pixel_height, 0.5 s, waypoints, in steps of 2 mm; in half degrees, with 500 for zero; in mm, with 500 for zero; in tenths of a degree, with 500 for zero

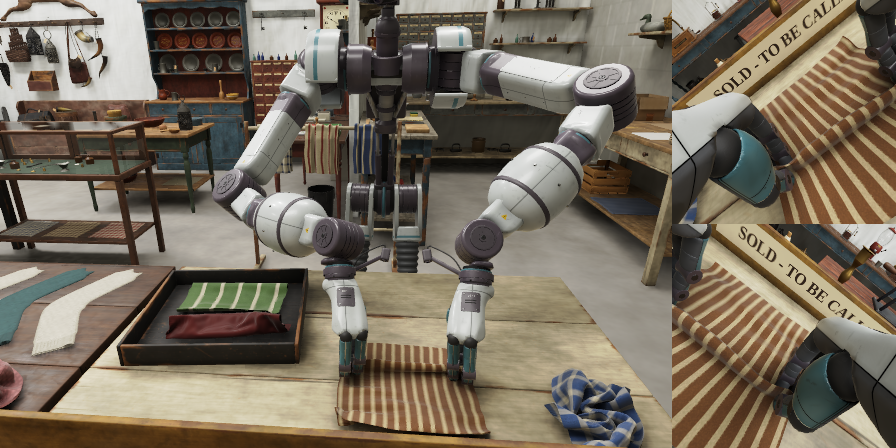R 24 583 733, 0 100 0, 3 0 -100, 0, tips 22 50 151, 29 69 153, 6 68 152. L 228 583 711, 0 100 0, 25 0 97, 0, tips 22 -51 151, 29 -69 154, 6 -69 152. Base. Camera 1402, -1 36 93, 100 2 0

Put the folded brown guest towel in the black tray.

R351351423500500500500t502517494i500487495m501497499 L458357424500500499500t502485495i500513495m501502499 B500500500
